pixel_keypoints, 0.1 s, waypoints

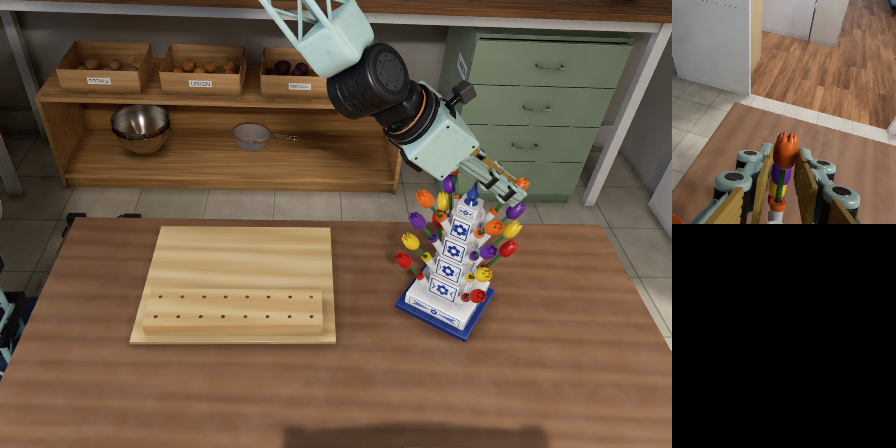R 290 -62 982, 73 39 56, 21 66 -72, 23. Base. Camera 870, 5 -75 -66

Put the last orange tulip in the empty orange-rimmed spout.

R626397501663435499673455504 B500500500
